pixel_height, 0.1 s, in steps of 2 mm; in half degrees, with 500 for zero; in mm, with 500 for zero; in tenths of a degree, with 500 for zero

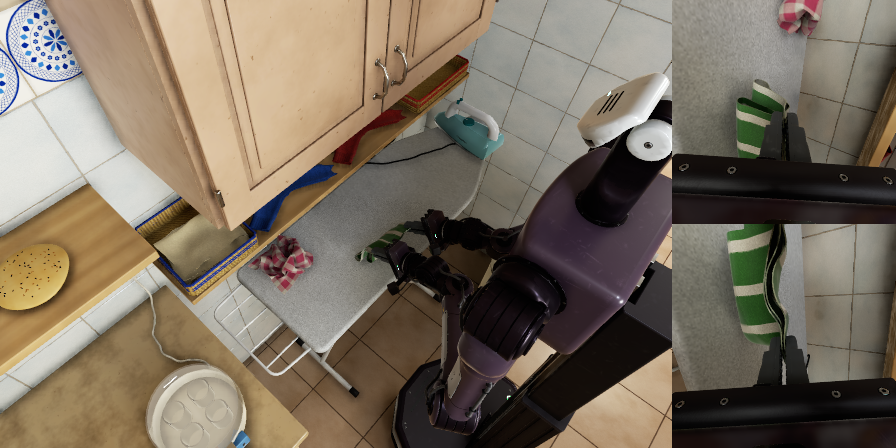R 199 1136 804, -70 51 50, -37 -86 35, 4. L 100 1136 715, -60 51 61, -37 -86 36, 4. Base. Camera 2140, -1 81 58, 100 2 0

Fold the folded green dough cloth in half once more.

R403219510491500490496 L371245510491500490496 B500500500
